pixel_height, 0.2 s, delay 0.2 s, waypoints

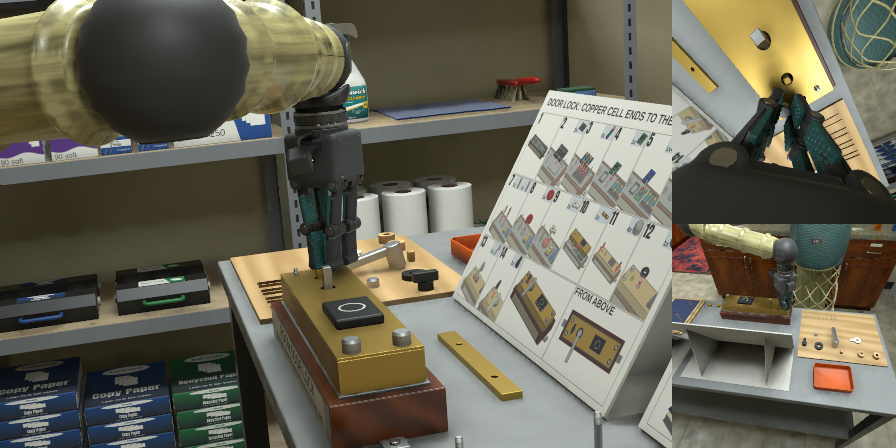R -27 277 1128, 0 100 0, -79 0 62, 13. Camera 381, -2 21 98, 100 8 0

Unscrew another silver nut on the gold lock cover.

R332251104500498500514
